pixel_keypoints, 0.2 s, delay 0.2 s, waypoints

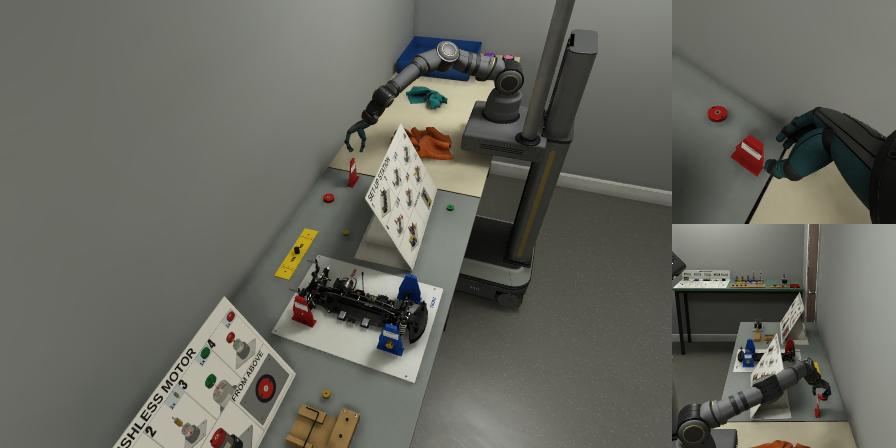R 76 -283 1668, 5 93 37, -92 -10 38, 28, tips 13 19 104, 18 60 105, 3 60 105. Base. Camera 1066, -6 -73 -68

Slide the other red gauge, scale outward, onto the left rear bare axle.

R515346499523395497509394500t500500500i499500500m500500500 B500500500
